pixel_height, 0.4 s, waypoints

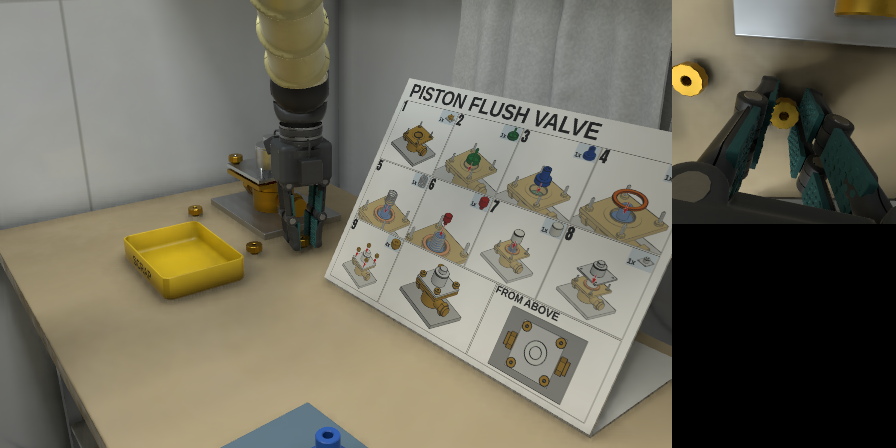R -53 412 966, -1 100 0, 93 1 37, 21. Camera 437, 0 38 92, 100 0 0

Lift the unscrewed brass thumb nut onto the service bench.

R301233022500500500493
